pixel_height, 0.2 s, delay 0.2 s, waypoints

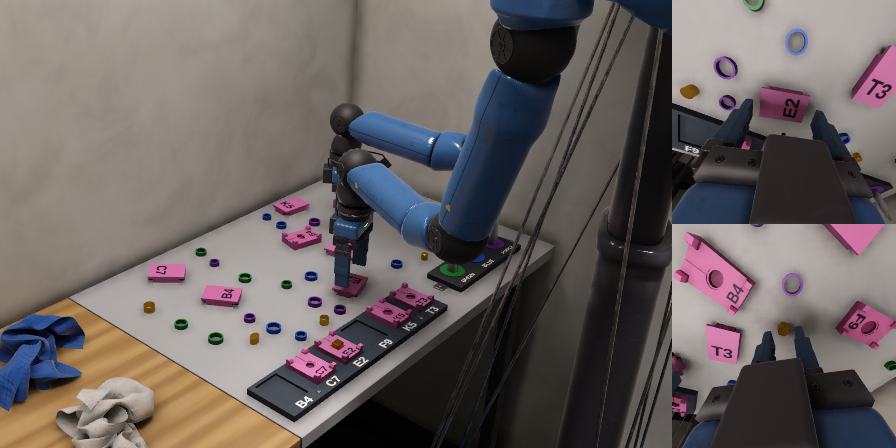R 61 923 1820, 0 100 0, 4 0 100, 30. L 78 922 1571, 1 100 0, 38 0 92, 85. Base. Camera 966, 2 46 89, 100 -5 0

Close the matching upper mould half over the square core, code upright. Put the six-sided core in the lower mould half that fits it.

R340212043500500500500 L350270042500500501500 B500500500
